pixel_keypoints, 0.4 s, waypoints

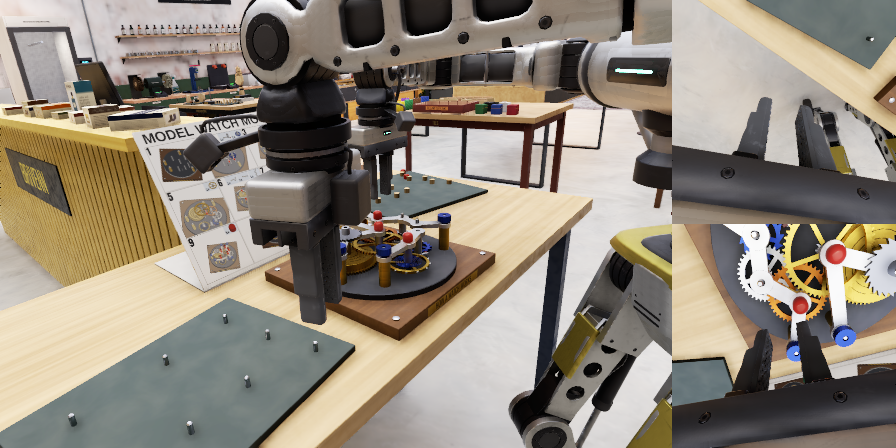R 79 -62 808, 7 93 36, -75 29 -60, 25. L -13 65 383, 7 93 36, 39 -36 85, 24. Base. Camera 363, -7 -93 -36

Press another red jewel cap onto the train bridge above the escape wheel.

R550330656559413646544419652 L472408502495590501474628501 B500500500
